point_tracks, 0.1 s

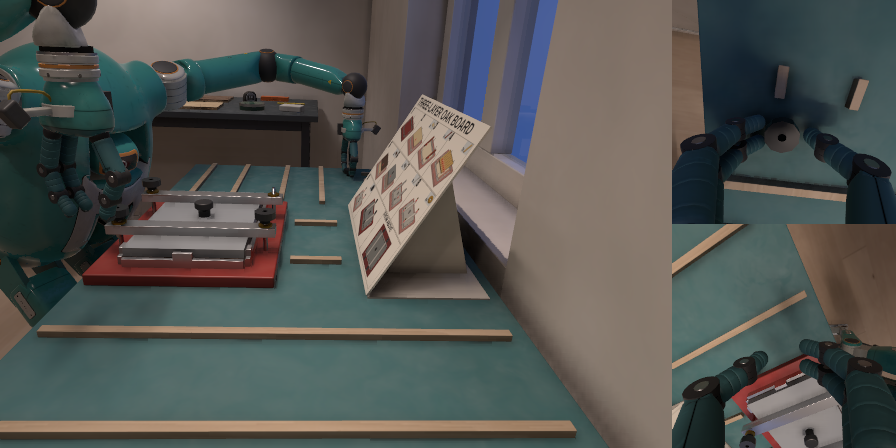R -301 -24 563, -4 93 35, -92 -17 35, 32, tips 0 -25 145, 12 24 146, -12 24 146. L 41 -160 1343, -4 93 36, 15 36 -92, 39, tips 0 29 145, 12 -27 146, -12 -27 147. Base. Camera 1178, 4 -93 -36
0: (74.6, 103.4, 0.520)
1: (105.9, 207.1, 0.554)
2: (74.8, 200.4, 0.571)
3: (0.000, -0.025, 0.145)
4: (0.012, 0.024, 0.146)
5: (-0.012, 0.024, 0.146)
10: (351.1, 127.1, 1.300)
11: (350.9, 170.9, 1.316)
12: (347.4, 165.9, 1.370)
13: (0.000, 0.029, 0.145)
14: (0.012, -0.027, 0.146)
15: (-0.012, -0.027, 0.147)
base: (0.000, 0.000, 0.000)

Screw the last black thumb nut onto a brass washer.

0: (74.6, 103.4, 0.520)
1: (106.0, 207.1, 0.553)
2: (74.7, 200.4, 0.572)
3: (0.000, -0.025, 0.146)
10: (351.1, 127.0, 1.300)
11: (350.5, 170.2, 1.322)
12: (347.8, 166.3, 1.364)
13: (0.000, 0.018, 0.143)
14: (0.012, -0.019, 0.145)
15: (-0.012, -0.018, 0.145)
